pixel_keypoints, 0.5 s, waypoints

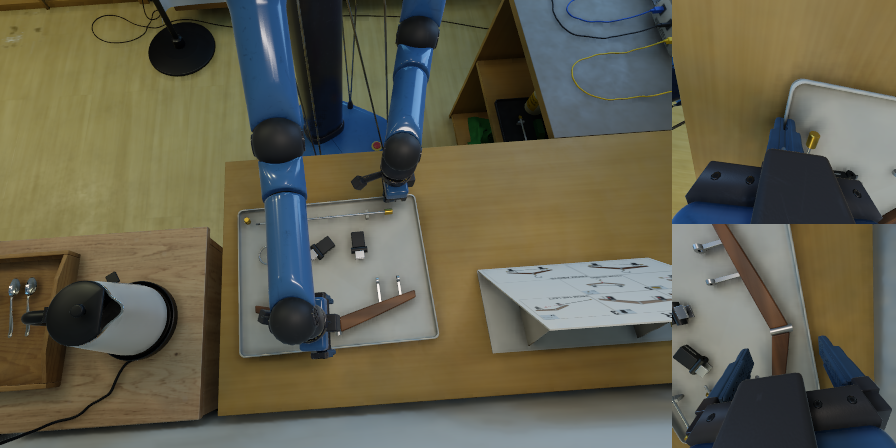R -19 220 789, 22 30 93, 5 95 -32, 94. L 136 -73 944, 2 32 95, 10 94 -32, 4. Base. Camera 897, -2 -32 -95

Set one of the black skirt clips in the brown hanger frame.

R475647500 L558425500553467496550444503 B500500500
